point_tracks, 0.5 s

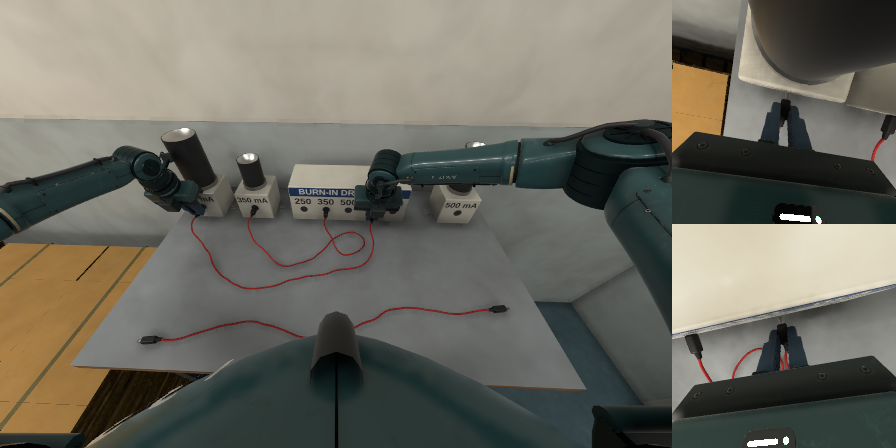R 102 -23 636, 1 41 91, 100 3 -2, 12. L -404 -39 651, 2 41 91, 100 3 -3, 12. Base. Head 0 46. Camera 495, 0 -70 -72
0: (377.8, 192.3, 0.526)
1: (365.2, 214.6, 0.636)
2: (376.4, 214.9, 0.636)
10: (167.1, 186.6, 0.541)
11: (201.3, 209.9, 0.650)
12: (190.6, 209.6, 0.651)
base: (0.000, 0.000, 0.000)
head: (0.002, 0.802)

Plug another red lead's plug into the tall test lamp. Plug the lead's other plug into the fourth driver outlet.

0: (377.3, 187.3, 0.540)
1: (367.1, 210.1, 0.650)
2: (374.0, 210.2, 0.649)
10: (171.3, 182.2, 0.555)
11: (202.2, 205.6, 0.664)
12: (195.6, 205.4, 0.664)
